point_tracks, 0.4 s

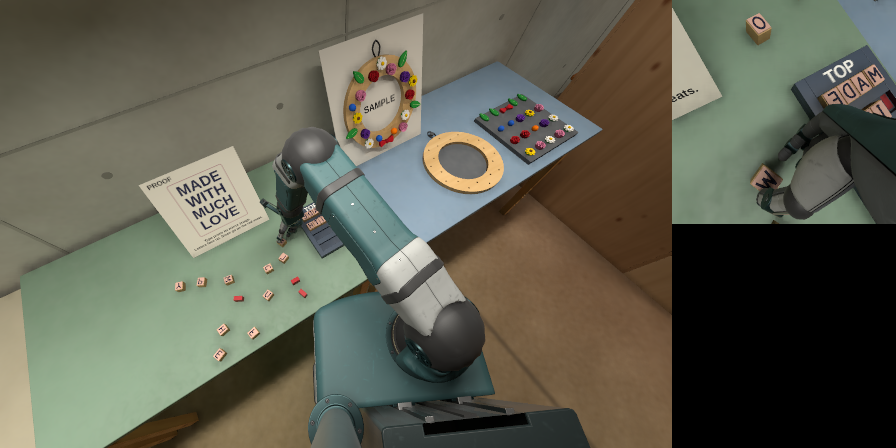R -187 47 1019, -46 72 53, 45 -33 83, 24, tips 15 20 124, 15 74 126, 6 43 72. Base. Camera 945, 0 -49 -87
0: (296.0, 211.5, 0.955)
1: (279.6, 238.2, 1.001)
2: (286.9, 233.8, 1.037)
3: (0.015, 0.020, 0.124)
4: (0.015, 0.074, 0.126)
5: (0.006, 0.043, 0.072)
base: (0.000, 0.000, 0.000)

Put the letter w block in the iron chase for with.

0: (291.2, 207.5, 0.936)
1: (279.3, 237.2, 0.983)
2: (284.3, 230.6, 1.020)
3: (0.015, 0.019, 0.124)
4: (0.015, 0.075, 0.126)
5: (0.006, 0.043, 0.074)
